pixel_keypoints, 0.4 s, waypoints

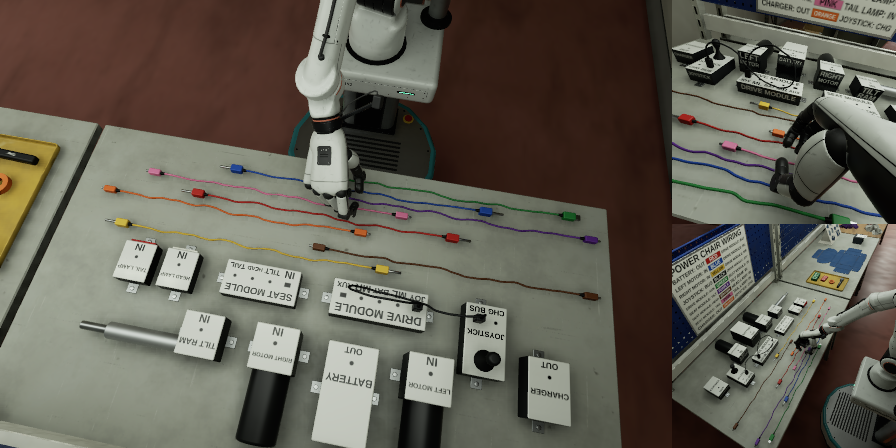R 52 -58 994, 40 44 81, -28 90 -35, 9, tips 24 44 154, 25 89 157, 9 61 104, -14 57 94, -30 55 84. Base. Camera 1790, 1 -37 -93

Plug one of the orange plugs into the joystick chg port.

R499429515520456517517476514t500499500i500500500m500501501r500500500l500500500 B500500500
